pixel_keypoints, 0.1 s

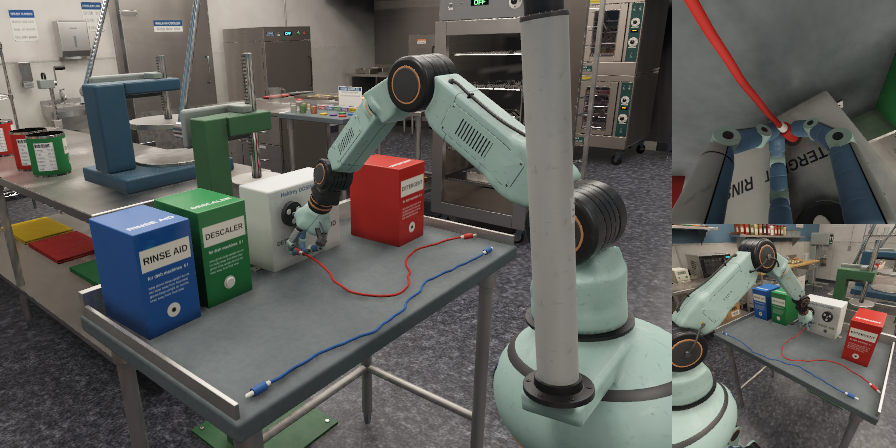R -96 66 1441, -36 73 59, -90 -44 0, 9, tips 0 -13 144, 14 9 146, -6 -6 140. Base. Camera 576, -3 -95 -32

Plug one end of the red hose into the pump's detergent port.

R477485501471542502453528502t500528481i463478466m529493475 B500500500
